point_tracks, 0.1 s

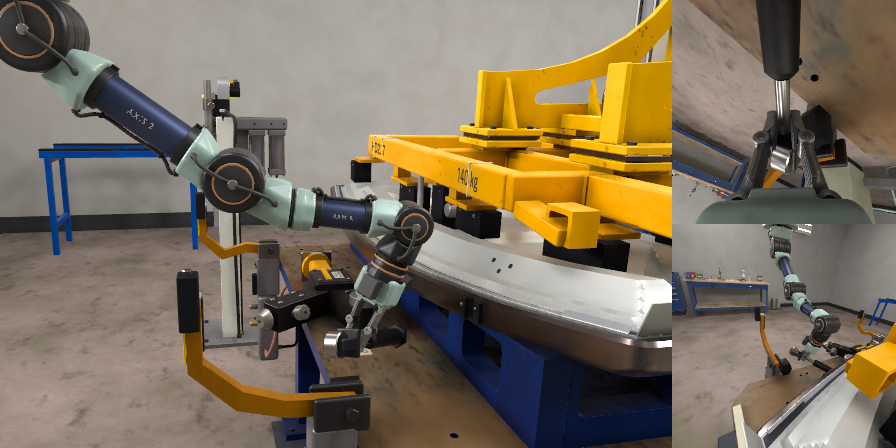R 32 208 1013, -41 90 14, 76 42 -50, 15. Base. Camera 538, 2 -97 -23
0: (381.1, 279.8, 0.997)
1: (345.4, 334.4, 1.022)
2: (360.6, 344.7, 1.005)
base: (0.000, 0.000, 0.000)

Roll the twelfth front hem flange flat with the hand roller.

0: (381.8, 272.3, 0.997)
1: (349.8, 331.9, 1.005)
2: (359.5, 337.0, 0.997)
